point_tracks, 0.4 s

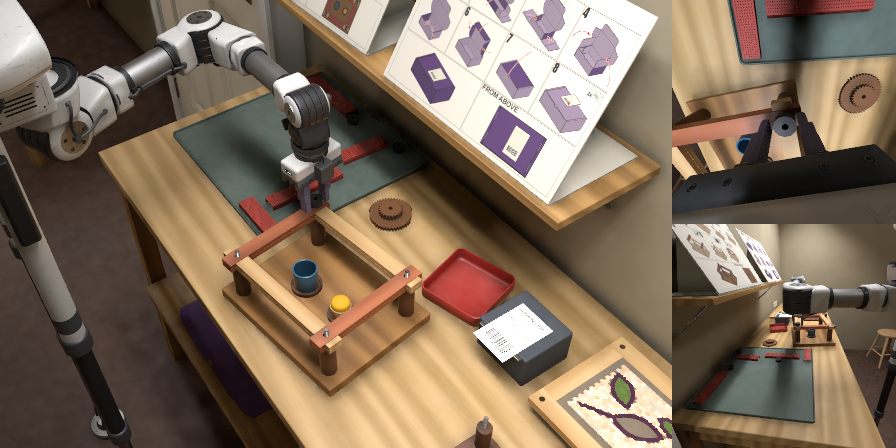R -40 -46 1581, 5 71 70, 73 -51 46, 37. Base. Camera 2018, -4 -71 -70
0: (309.9, 150.9, 1.497)
1: (303.2, 206.2, 1.568)
2: (324.9, 191.7, 1.594)
base: (0.000, 0.000, 0.000)

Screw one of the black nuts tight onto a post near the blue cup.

0: (310.5, 151.4, 1.497)
1: (311.3, 209.2, 1.562)
2: (317.7, 189.2, 1.601)
